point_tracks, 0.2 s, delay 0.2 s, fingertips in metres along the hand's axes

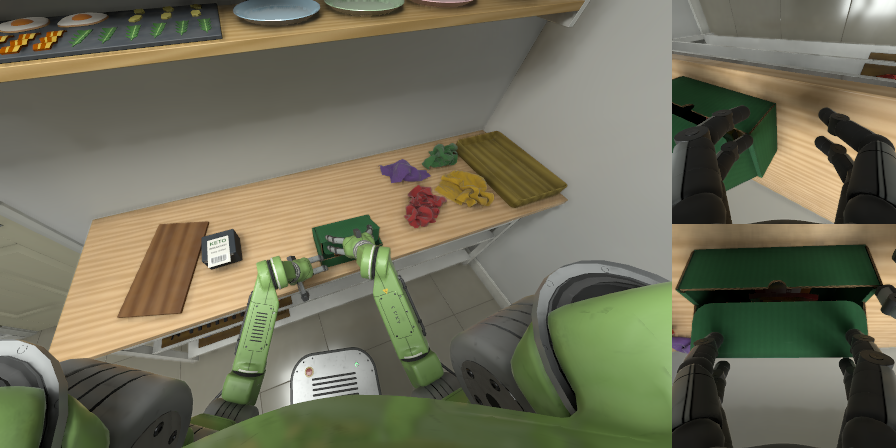R 48 46 768, -19 -18 97, -96 24 -14, 126, tips 18 -74 147, 18 75 146, -18 74 147, -18 -74 146. L -88 161 790, 27 15 95, -88 44 18, 74, tips 18 45 147, 18 -45 147, -18 -44 146, -18 45 146. Base. Camera 1665, 0 -57 -82
0: (359.0, 246.1, 0.652)
1: (368.9, 231.2, 0.778)
2: (328.3, 241.7, 0.758)
3 thumb: (0.018, -0.074, 0.147)
4 index: (0.018, 0.075, 0.146)
5 middle: (-0.018, 0.074, 0.147)
6 ring: (-0.018, -0.074, 0.146)
10: (295.0, 270.6, 0.676)
11: (298.7, 274.0, 0.799)
12: (321.6, 263.3, 0.782)
13 thumb: (0.018, 0.045, 0.147)
14 index: (0.018, -0.045, 0.147)
15 middle: (-0.018, -0.044, 0.146)
16 ring: (-0.018, 0.045, 0.146)
base: (0.000, 0.000, 0.000)

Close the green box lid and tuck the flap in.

0: (358.4, 246.5, 0.656)
1: (368.7, 231.3, 0.782)
2: (328.2, 241.5, 0.763)
3 thumb: (0.018, -0.074, 0.146)
4 index: (0.018, 0.072, 0.148)
10: (295.6, 270.7, 0.681)
11: (298.6, 274.8, 0.803)
12: (321.7, 264.1, 0.787)
15 middle: (-0.018, -0.036, 0.147)
16 ring: (-0.018, 0.046, 0.146)
